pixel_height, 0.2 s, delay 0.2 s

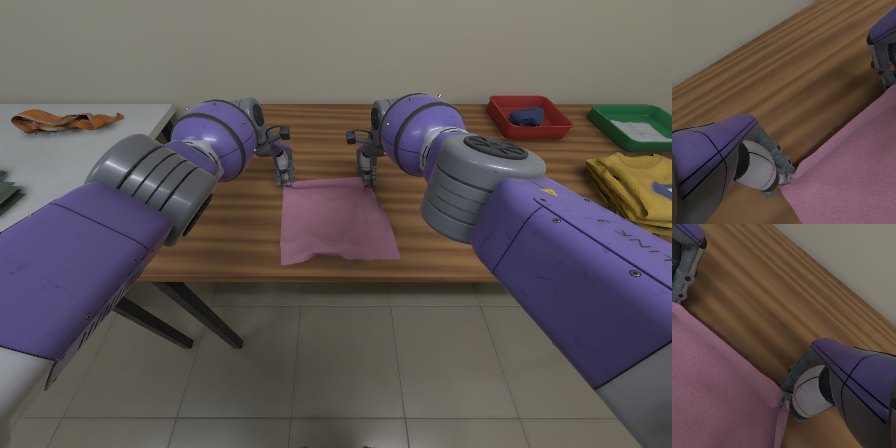R 77 483 522, 0 96 -27, -17 26 95, 0, tips 10 50 121, 21 48 124, 1 56 127, -11 43 119. L -128 482 523, 13 95 -29, -17 -26 -95, 0, tips 13 -49 123, 22 -51 126, 2 -50 126, -11 -43 119. Base. Head 0 52. Camera 506, 0 78 62, 100 0 0

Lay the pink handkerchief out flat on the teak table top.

R364180024510502500500t507509493i499495496m504493495r499509502 L288181023510498504500t505489493i498508496m503501497r499490502 B500500500 E500500
